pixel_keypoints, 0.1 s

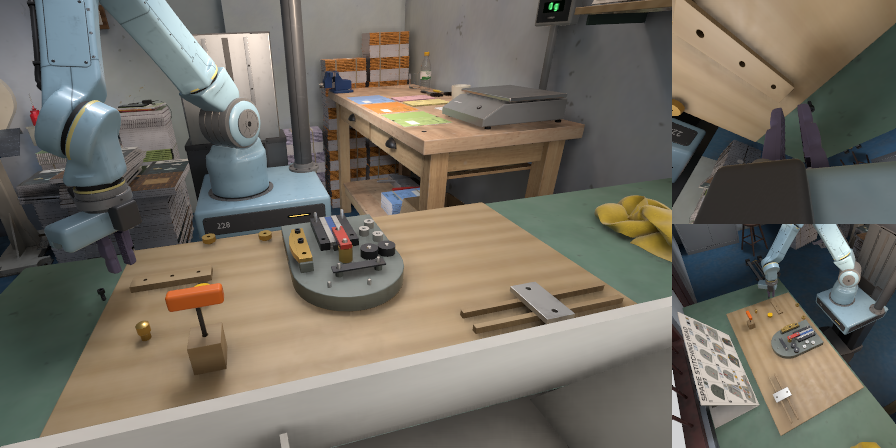R -319 51 567, 5 90 44, -41 42 -81, 15. Camera 349, -4 -90 -44

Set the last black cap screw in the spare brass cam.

R238448493273551495259568490
